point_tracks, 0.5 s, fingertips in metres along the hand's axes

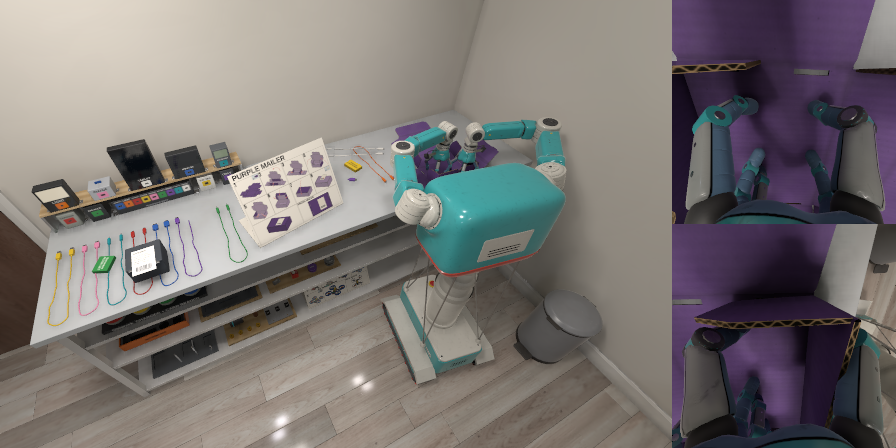R 618 -255 1551, 1 70 71, -37 66 -65, 92, tips 0 -53 123, 52 0 123, 0 53 123, -52 0 123. L 498 -269 1566, 1 68 73, -95 -23 23, 70, tips 0 42 123, 44 0 123, 0 -42 123, -46 0 123. Base. Camera 973, 0 -69 -73
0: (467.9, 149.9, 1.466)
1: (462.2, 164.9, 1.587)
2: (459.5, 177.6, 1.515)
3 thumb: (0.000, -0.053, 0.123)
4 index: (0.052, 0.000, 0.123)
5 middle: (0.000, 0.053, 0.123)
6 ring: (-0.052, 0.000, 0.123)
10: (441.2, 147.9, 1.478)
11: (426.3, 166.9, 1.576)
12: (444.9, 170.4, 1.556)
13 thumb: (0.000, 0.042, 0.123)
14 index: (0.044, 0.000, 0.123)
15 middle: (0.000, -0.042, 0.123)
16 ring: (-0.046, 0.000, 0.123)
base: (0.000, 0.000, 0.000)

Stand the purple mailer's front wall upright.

0: (466.6, 151.7, 1.476)
1: (461.4, 167.1, 1.595)
2: (458.8, 179.0, 1.525)
3 thumb: (0.000, -0.052, 0.123)
4 index: (0.050, 0.000, 0.123)
5 middle: (0.000, 0.047, 0.124)
6 ring: (-0.054, 0.000, 0.123)
10: (441.1, 136.0, 1.426)
11: (427.0, 156.3, 1.530)
12: (447.1, 159.4, 1.501)
13 thumb: (0.000, 0.044, 0.123)
14 index: (0.045, 0.000, 0.123)
15 middle: (0.000, -0.044, 0.123)
16 ring: (-0.044, 0.000, 0.123)
